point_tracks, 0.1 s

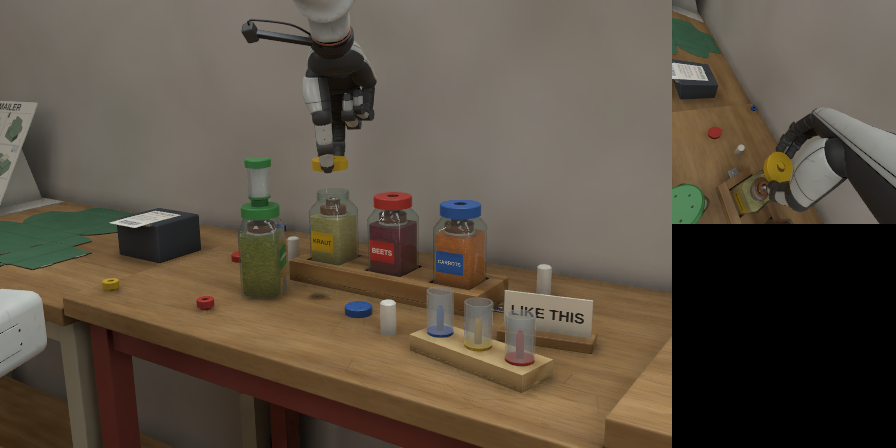R -11 -112 1263, 5 96 26, 9 -27 96, 51, tips 21 28 177, 34 99 178, 9 100 178, -15 61 79, -31 60 72. Base. Camera 393, -3 -97 -24
0: (324.2, 79.8, 1.232)
1: (326.2, 158.3, 1.229)
2: (330.3, 150.5, 1.297)
3: (0.021, 0.028, 0.177)
4: (0.034, 0.099, 0.178)
5: (0.009, 0.100, 0.178)
6: (-0.015, 0.061, 0.079)
7: (-0.031, 0.060, 0.072)
base: (0.000, 0.000, 0.000)

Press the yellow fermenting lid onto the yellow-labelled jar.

0: (327.4, 82.7, 1.217)
1: (331.3, 161.2, 1.221)
2: (328.7, 155.0, 1.275)
3: (0.022, 0.046, 0.173)
4: (0.033, 0.091, 0.176)
5: (0.009, 0.092, 0.175)
7: (-0.030, 0.059, 0.073)
